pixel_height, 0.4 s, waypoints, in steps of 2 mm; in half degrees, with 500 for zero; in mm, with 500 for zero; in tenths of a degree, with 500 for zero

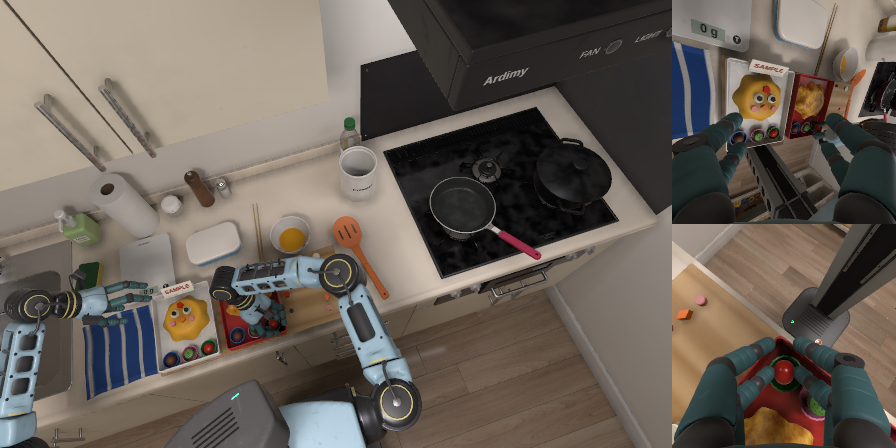R -230 1120 249, 42 86 -27, -54 0 -84, 18, tips 18 -17 131, 19 17 131, -19 18 131, -19 -18 131. L -560 951 268, 47 85 24, 75 -53 39, 86, tips 19 51 131, 19 -51 131, -19 -51 131, -19 51 131. Base. Camera 2061, -5 89 45, 100 5 0

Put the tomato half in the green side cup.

R274324470500500500508t500494500i500505500m500496498r500504498 L131303555500500500501t500500500i500499500m500500500r500500500 B500500500
